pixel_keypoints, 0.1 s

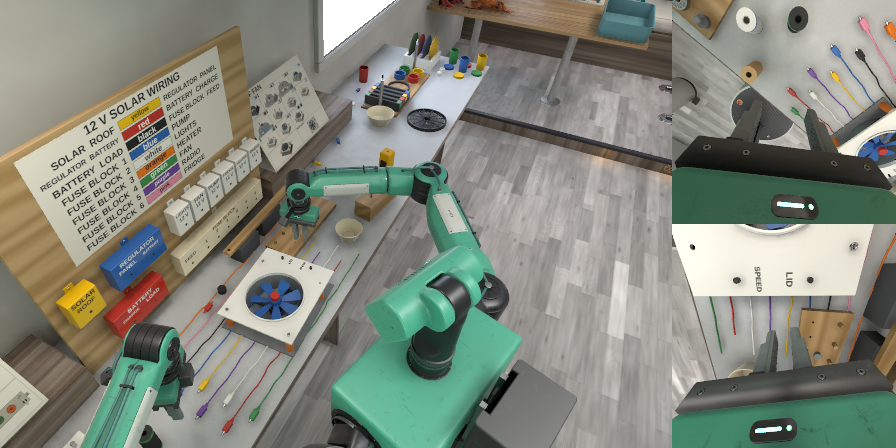R -111 39 1420, -2 72 70, -97 -18 16, 18. L -321 359 924, -1 72 70, -11 -69 71, 56. Base. Camera 1160, 1 -71 -70

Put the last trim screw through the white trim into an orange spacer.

R465454534471498530461491535 L329716500346732500341786500 B500500500
